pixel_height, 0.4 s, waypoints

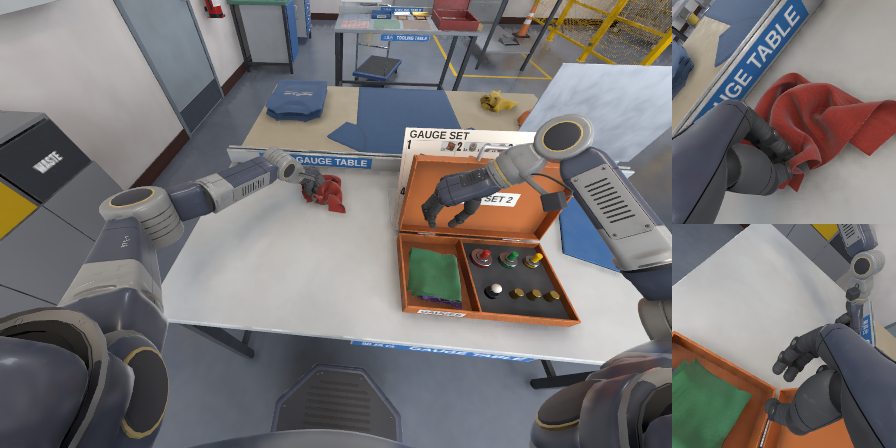R 243 418 330, 0 100 0, -99 0 13, 26, tips 15 26 124, 24 67 125, 6 67 125, -10 40 66, -21 39 60. L -83 582 582, 0 100 1, -42 0 -91, 0, tips 12 -42 124, 20 -52 126, 6 -47 124, -10 -43 56, -22 -42 51. Base. Head 5 52. Camera 606, 0 79 61, 100 0 0

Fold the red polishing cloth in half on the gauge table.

R442221188500500500501t500500500i500500500m500500500r500500500l500500499 L309186066500502500500t505475488i500516493m499510494r500500500l500500500 B500500500
